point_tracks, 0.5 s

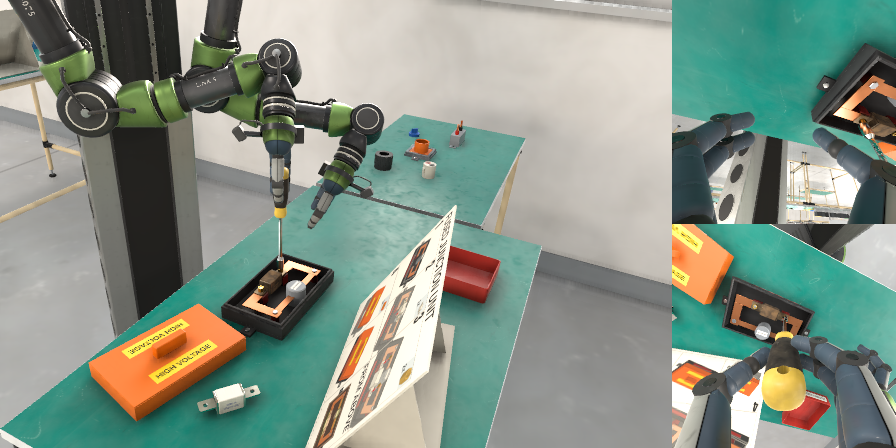R -110 -63 1035, -5 87 50, -4 -50 86, 22, tips 0 -21 145, 12 16 146, -12 20 146. L -48 -17 1211, -45 74 50, -18 48 -86, 60, tips 0 39 137, 12 -38 139, -12 -38 139. Base. Camera 685, 6 -87 -49
0: (277.9, 131.2, 0.975)
1: (277.7, 195.2, 1.017)
2: (278.8, 185.4, 1.053)
3: (0.000, -0.021, 0.145)
4: (0.012, 0.016, 0.146)
5: (-0.012, 0.020, 0.146)
10: (338.1, 174.1, 1.151)
11: (310.2, 224.0, 1.177)
12: (317.6, 207.6, 1.245)
13: (0.000, 0.039, 0.137)
14: (0.012, -0.038, 0.139)
15: (-0.012, -0.038, 0.139)
base: (0.000, 0.000, 0.000)

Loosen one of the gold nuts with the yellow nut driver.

0: (279.3, 133.9, 0.975)
1: (284.5, 194.6, 1.030)
2: (272.5, 191.0, 1.039)
3: (0.000, 0.004, 0.135)
4: (0.012, -0.005, 0.137)
5: (-0.012, -0.005, 0.134)
10: (337.6, 173.8, 1.151)
11: (309.7, 223.8, 1.177)
12: (317.2, 207.4, 1.245)
